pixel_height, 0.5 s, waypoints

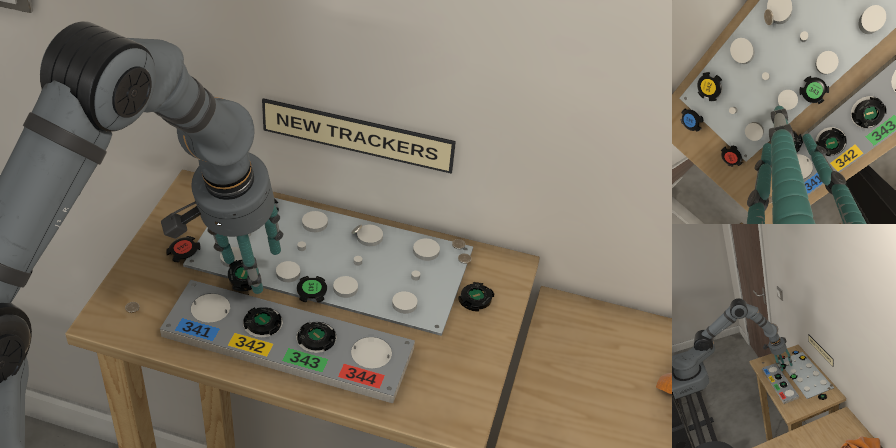R -108 1057 1037, 10 97 21, 94 -2 -35, 63. Base. Camera 1104, 1 69 73, 100 -1 0

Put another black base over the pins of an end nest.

R239271050496574515497
